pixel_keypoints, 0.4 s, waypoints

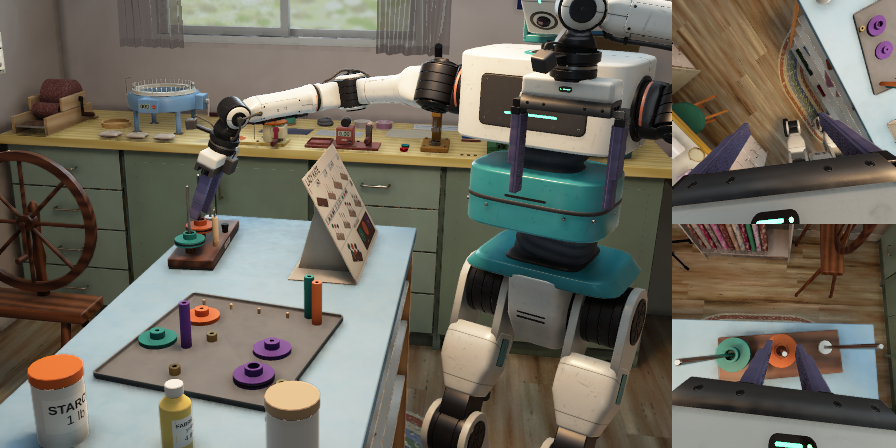R -326 -33 1869, -37 84 40, 29 -30 91, 43. L 327 -47 1138, -1 95 32, -81 -19 55, 128. Base. Camera 1419, 1 -95 -32

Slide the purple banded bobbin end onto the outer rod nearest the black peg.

R380335465359409464369399466 L730328500 B500500500
